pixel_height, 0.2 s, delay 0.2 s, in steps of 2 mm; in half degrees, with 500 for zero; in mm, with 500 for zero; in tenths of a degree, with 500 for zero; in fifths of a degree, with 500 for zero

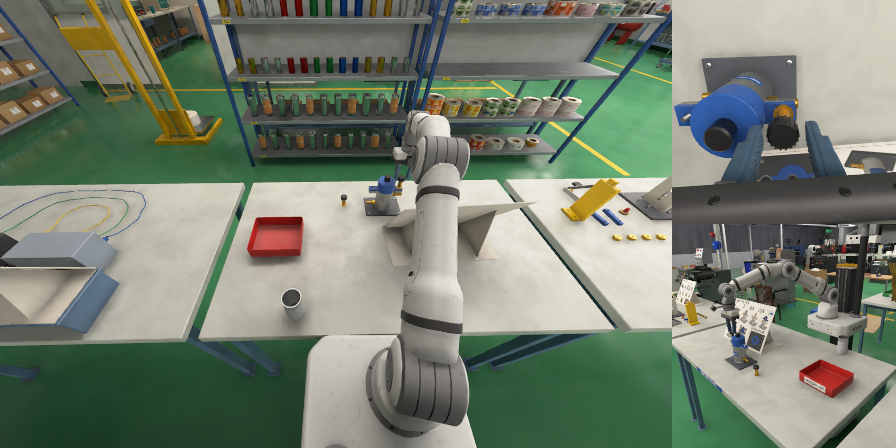R 275 566 763, -1 100 0, 100 1 7, 39. Base. Head 0 49. Camera 1604, 0 75 66, 100 0 0

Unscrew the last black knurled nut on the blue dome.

R401176517 B500500500
